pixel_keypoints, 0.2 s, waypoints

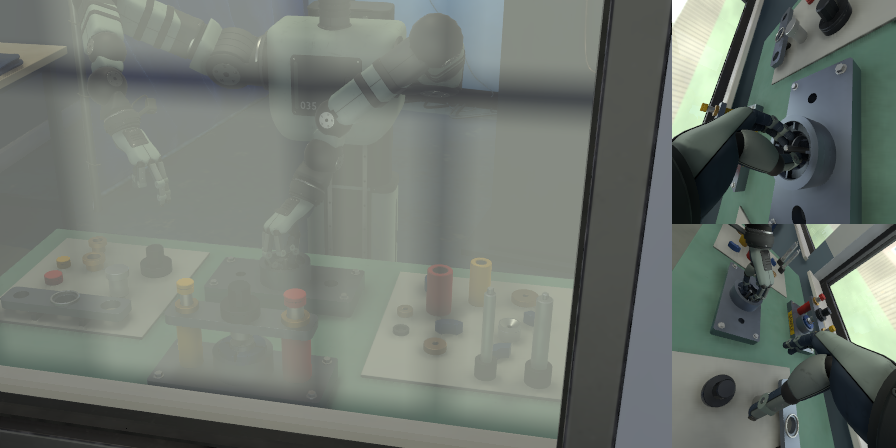R -336 -60 1750, 1 91 42, 65 32 -69, 81, tips 13 -11 103, 20 89 104, 5 90 105, -8 34 55. L -93 66 1744, 8 95 32, 80 -25 54, 18, tips 12 -24 104, 19 -55 105, 6 -55 106, -8 -34 55. Base. Camera 844, -1 -91 -42

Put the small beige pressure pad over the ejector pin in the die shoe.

R308356500300437500329462500t500500500i500500500r500500500 L463441480483529489455547475t500516500i500484500m500484500r500500500 B501500500
